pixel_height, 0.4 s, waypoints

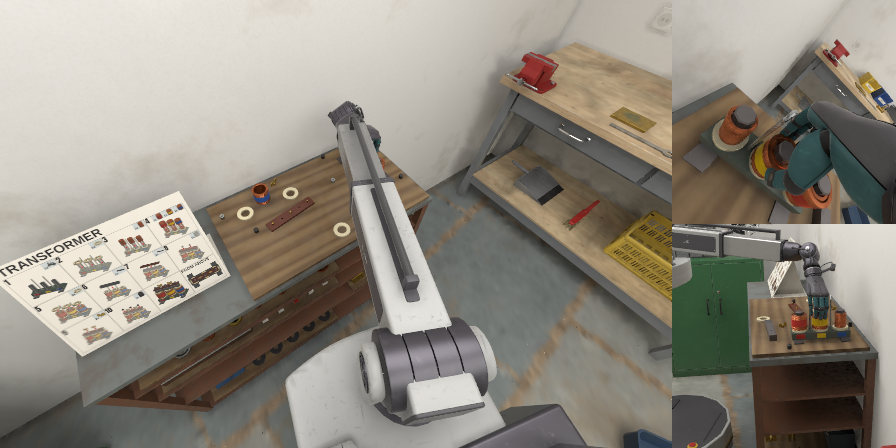R 106 729 844, 0 100 0, 78 0 62, 50, tips 15 14 122, 20 78 123, 4 80 123, -12 72 120, -27 73 108. Base. Camera 837, 0 82 57, 100 0 0

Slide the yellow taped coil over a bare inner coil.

R363149107500500500506t500496500i500504500m500504500r500504500l500503499 B500500500
